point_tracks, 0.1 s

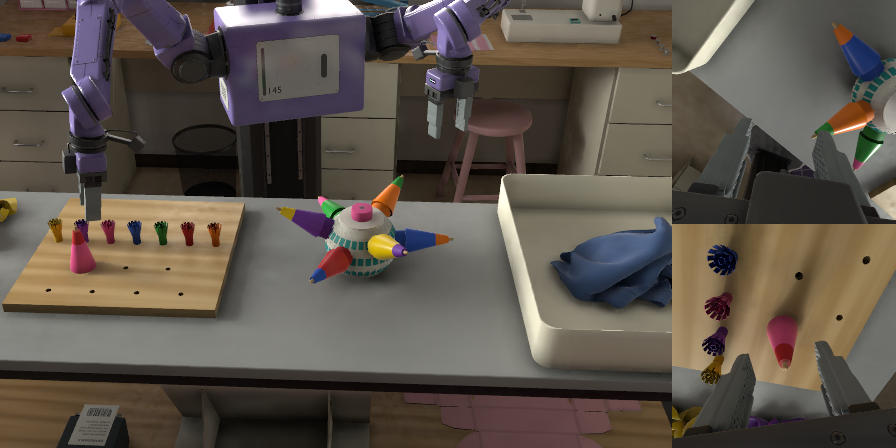R -470 -34 1529, -12 87 47, 40 48 -78, 55. L 224 -194 1596, 0 85 53, -86 27 -44, 58. Base. Camera 940, 0 -85 -53
0: (87.9, 147.7, 1.473)
1: (86.2, 196.5, 1.559)
2: (92.5, 214.6, 1.500)
10: (452.3, 69.0, 1.532)
11: (431.6, 130.3, 1.579)
12: (462.7, 121.7, 1.613)
base: (0.000, 0.000, 0.000)

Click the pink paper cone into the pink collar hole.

0: (84.3, 156.9, 1.482)
1: (77.9, 204.9, 1.565)
2: (85.0, 223.4, 1.507)
10: (452.2, 69.6, 1.532)
11: (431.5, 130.9, 1.579)
12: (462.6, 122.3, 1.614)
